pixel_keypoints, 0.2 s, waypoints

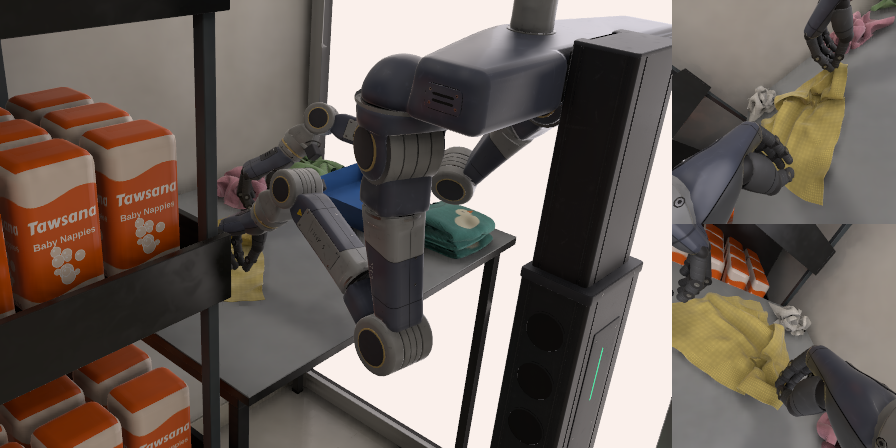R -170 -33 1621, -16 90 42, -97 -7 -23, 0, tips 16 48 121, 21 56 125, 4 53 124, -12 51 122, -28 53 109. L -174 72 1420, -13 87 48, 80 38 -47, 3, tips 15 -38 124, 21 -56 125, 4 -56 125, -12 -56 122, -27 -57 109. Base. Camera 1560, 6 -90 -44

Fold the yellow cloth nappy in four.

R427397500t501510496i499490496m500497499r500501500l500500500 L412475502414564501401554503t500504500i500496500m500496500r500496500l500495500 B500500500
